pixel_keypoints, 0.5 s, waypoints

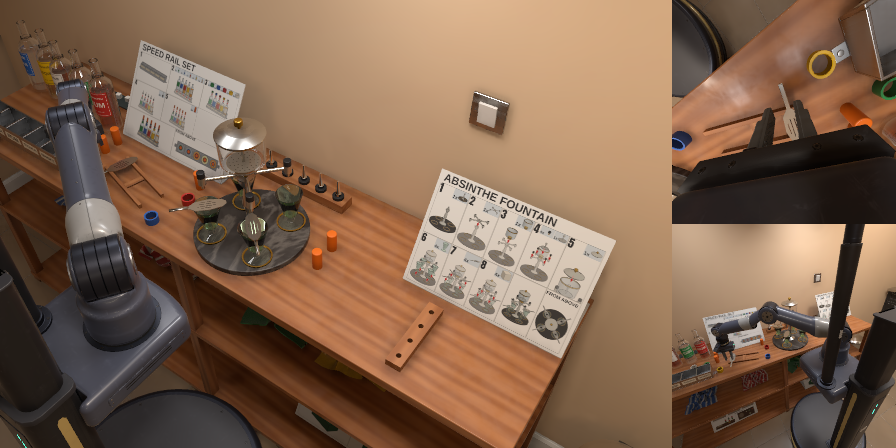R -697 -188 1910, 1 71 71, -62 -55 56, 30. Base. Camera 1290, 0 -71 -71

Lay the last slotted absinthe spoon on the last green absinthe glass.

R252378521267432521260419521 B500500500
